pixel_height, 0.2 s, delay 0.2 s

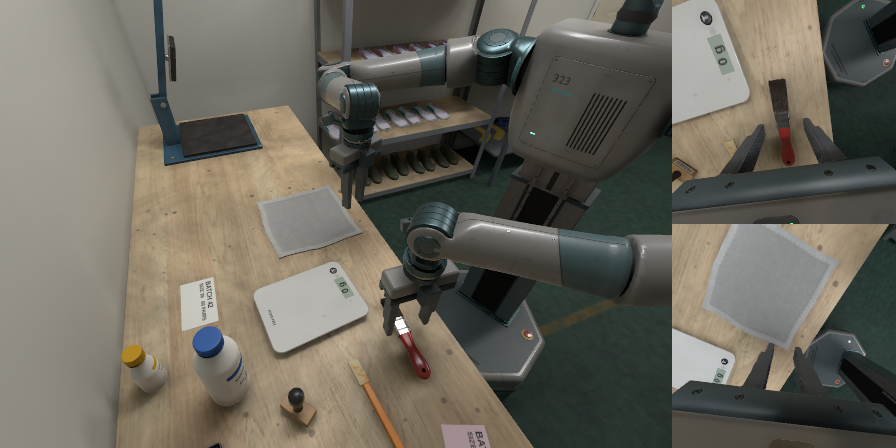R 53 532 670, 0 100 0, 72 0 69, 36. L 153 601 355, 0 100 0, 95 0 32, 71. Base. Camera 644, 1 68 73, 100 -2 0

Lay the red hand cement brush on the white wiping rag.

R352199111 L403328016500500500500
